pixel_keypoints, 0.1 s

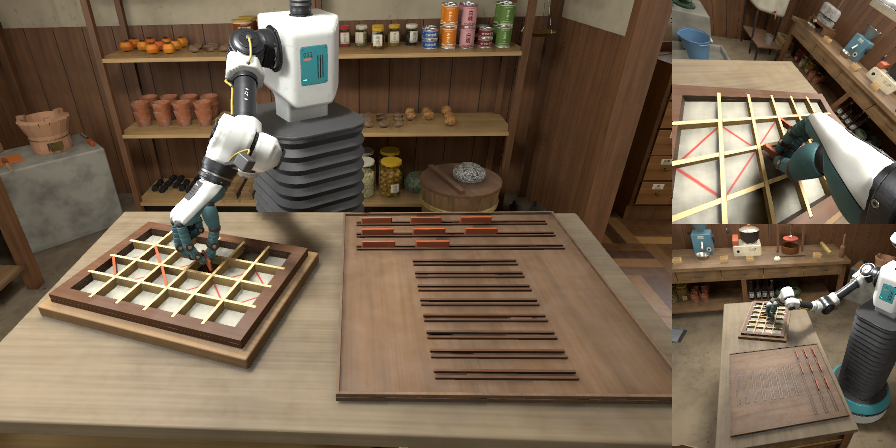R -243 58 861, 14 92 37, -85 31 -43, 0, tips 16 39 124, 22 55 125, 4 53 123, -9 38 59, -21 38 55. Base. Camera 531, -3 -87 -50

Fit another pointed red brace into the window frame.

R354454501376541505363548502t501513496i499493497m501495497r500500500l501500500
